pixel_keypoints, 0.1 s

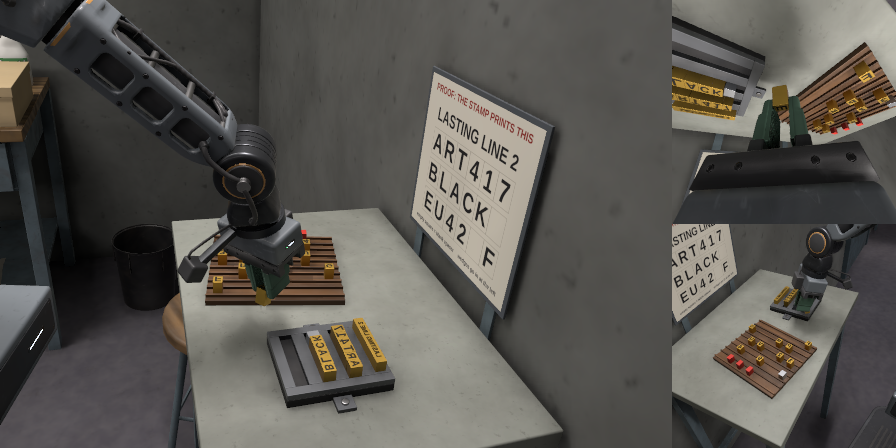R -89 76 773, 7 77 63, -82 -31 48, 15. Camera 1369, 8 -89 -45

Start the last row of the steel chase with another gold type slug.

R429492473446597486433592473
